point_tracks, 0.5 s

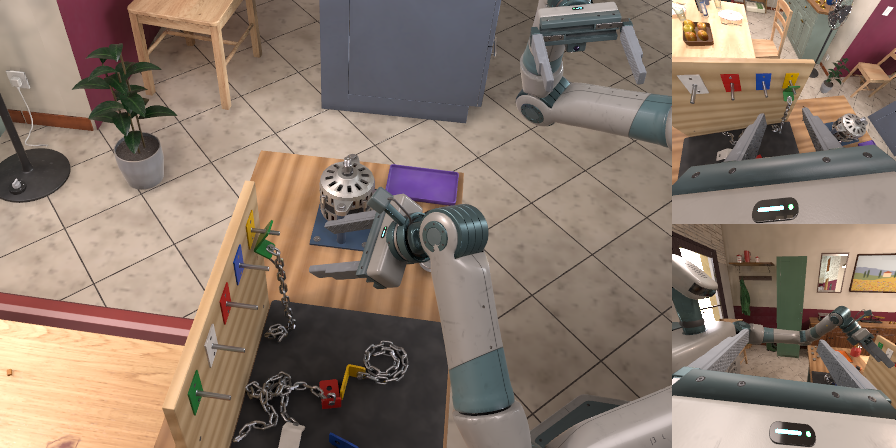R 408 -232 1124, -3 78 -63, -99 6 12, 128. L -14 39 1121, -65 11 75, 31 -87 39, 68. Base. Camera 1203, 0 -68 -73
0: (578.6, 30.7, 1.200)
1: (641.7, 72.6, 1.116)
2: (545.0, 80.7, 1.133)
10: (379.0, 241.4, 1.031)
11: (334.8, 223.9, 1.138)
12: (317.4, 272.9, 1.104)
base: (0.000, 0.000, 0.000)

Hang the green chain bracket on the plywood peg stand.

0: (578.6, 30.4, 1.200)
1: (641.6, 72.3, 1.116)
2: (545.1, 80.3, 1.134)
10: (350.0, 201.8, 1.124)
11: (299.0, 207.0, 1.218)
12: (287.6, 243.6, 1.161)
